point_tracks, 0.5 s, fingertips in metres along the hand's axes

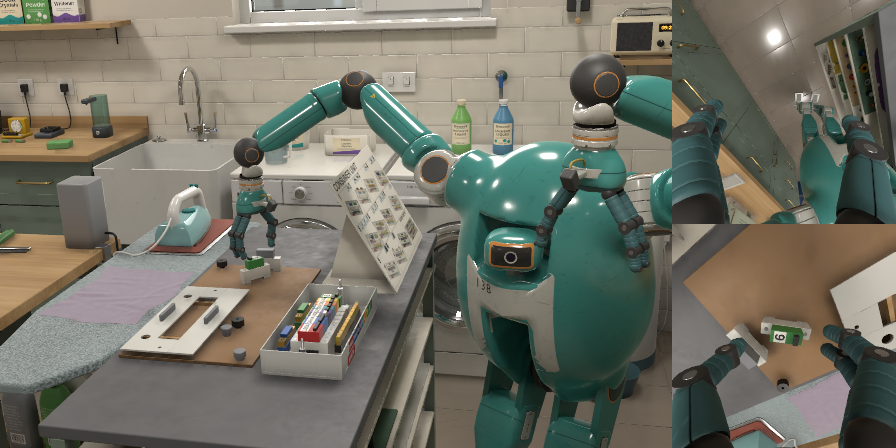R -195 55 2026, 4 95 30, -66 25 -71, 84, tips 0 -51 145, 12 50 146, -12 50 147. L 356 34 1169, 4 95 30, -72 -18 67, 126, tips 0 75 145, 12 -74 147, -12 -74 147. Base. Camera 1647, -5 -95 -30
0: (251.3, 198.3, 1.990)
1: (270.2, 240.2, 2.063)
2: (238.8, 251.5, 1.989)
3 thumb: (0.000, -0.051, 0.145)
4 index: (0.012, 0.050, 0.146)
5 middle: (-0.012, 0.050, 0.147)
10: (592.4, 164.3, 1.133)
11: (541.8, 237.2, 1.218)
12: (638.0, 258.2, 1.121)
13 thumb: (0.000, 0.075, 0.145)
14 index: (0.012, -0.074, 0.147)
15 middle: (-0.012, -0.074, 0.147)
base: (0.000, 0.000, 0.000)

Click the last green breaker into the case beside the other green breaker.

0: (250.5, 209.1, 1.995)
1: (265.4, 252.0, 2.056)
2: (243.3, 260.6, 2.003)
3 thumb: (0.000, -0.038, 0.146)
4 index: (0.012, 0.032, 0.146)
5 middle: (-0.012, 0.032, 0.147)
